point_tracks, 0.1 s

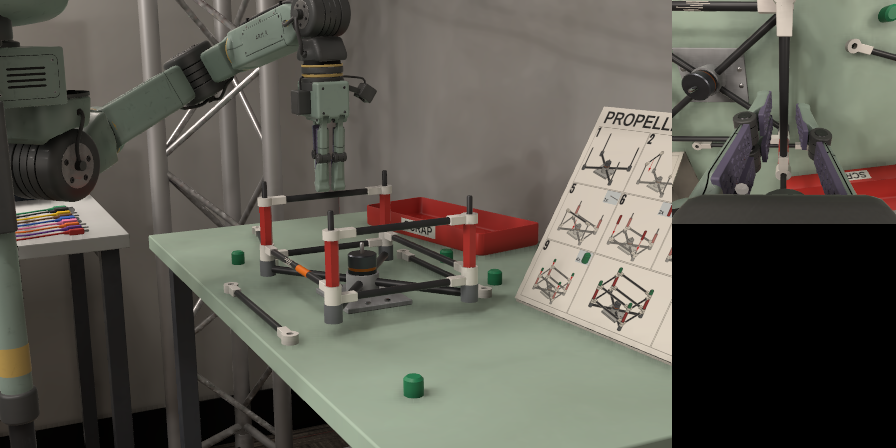R -16 -72 1444, 3 98 21, -39 -18 90, 24. Base. Camera 389, -3 -98 -21
0: (322.2, 98.0, 1.419)
1: (330.1, 178.4, 1.424)
2: (319.3, 174.5, 1.463)
base: (0.000, 0.000, 0.000)

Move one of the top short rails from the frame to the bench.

0: (322.4, 107.3, 1.422)
1: (327.4, 186.3, 1.437)
2: (322.5, 184.5, 1.456)
